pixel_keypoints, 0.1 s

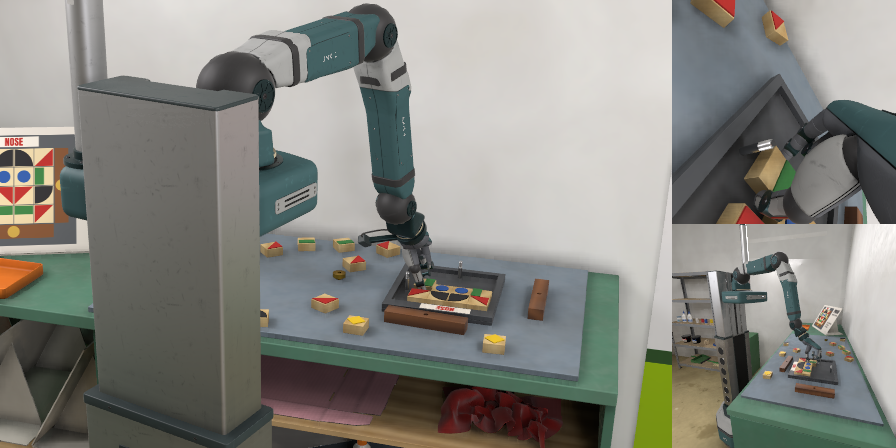R 186 123 2018, 26 93 25, 27 -32 91, 22, tips 16 21 124, 15 72 126, 7 45 63. Base. Camera 821, 2 -94 -33

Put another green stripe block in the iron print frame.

R575507500586593498590581501t500497500i500503500m500500500 B500500500
